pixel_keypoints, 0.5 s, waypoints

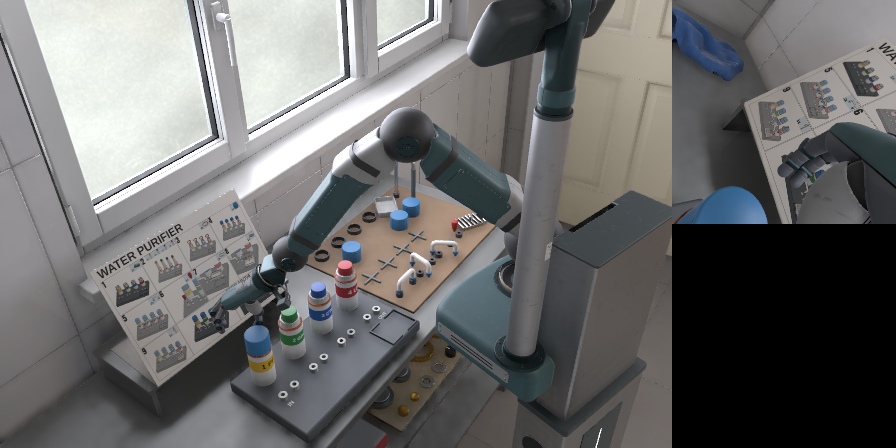R -213 231 1436, -3 79 61, -100 -3 -1, 60, tips 6 14 123, 21 88 126, 4 89 125. Base. Camera 1166, -6 -82 -57

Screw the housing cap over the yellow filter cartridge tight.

R414615479440662489400672483t509490501 B500500501
